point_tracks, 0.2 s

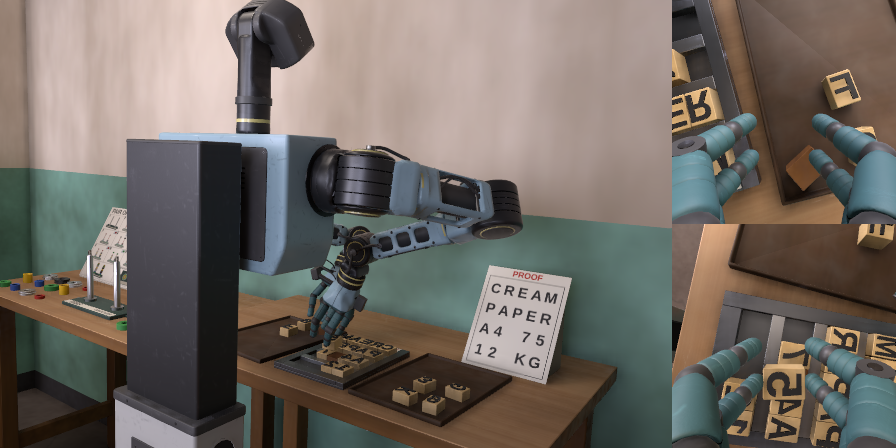R -21 245 1346, -36 86 35, 45 -17 88, 36, tips 19 -26 131, 19 26 131, -19 26 131, -19 -26 131. L -32 239 1531, -40 90 -16, -57 -11 81, 47, tips 19 31 131, 19 -31 131, -19 -31 131, -19 32 131. Base. Camera 484, 4 -99 -12
0: (345.2, 287.4, 1.304)
1: (319.8, 335.5, 1.321)
2: (331.2, 327.4, 1.370)
3: (0.019, -0.026, 0.131)
4: (0.019, 0.026, 0.131)
5: (-0.019, 0.026, 0.131)
6: (-0.019, -0.026, 0.131)
10: (341.0, 273.0, 1.550)
11: (315.4, 312.9, 1.558)
12: (329.9, 319.1, 1.504)
13: (0.019, 0.031, 0.131)
14: (0.019, -0.031, 0.131)
15: (-0.019, -0.031, 0.131)
16: (-0.019, 0.032, 0.131)
base: (0.000, 0.000, 0.000)

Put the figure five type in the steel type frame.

0: (338.1, 286.6, 1.317)
1: (313.3, 333.6, 1.339)
2: (326.1, 325.6, 1.387)
5: (-0.019, 0.023, 0.130)
6: (-0.019, -0.022, 0.130)
10: (334.9, 272.0, 1.584)
11: (313.1, 314.1, 1.562)
12: (336.3, 318.0, 1.534)
13: (0.019, 0.032, 0.131)
15: (-0.019, -0.032, 0.131)
16: (-0.019, 0.031, 0.131)
